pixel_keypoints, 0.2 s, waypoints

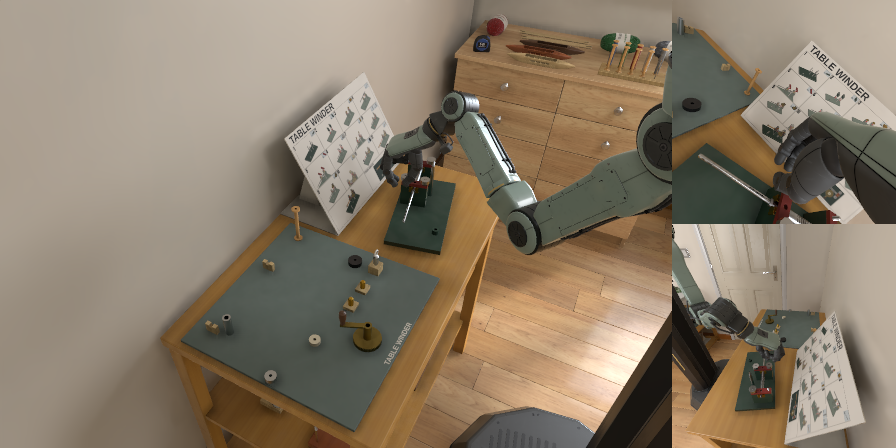R 175 -117 1423, 2 74 67, -96 -18 23, 9, tips 19 43 147, 30 71 148, 8 72 148, -13 48 77. Base. Camera 976, -2 -75 -66

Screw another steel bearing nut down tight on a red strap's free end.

R573377502573434503566432501t501507498i500498500m500498499r500500497 B500500500
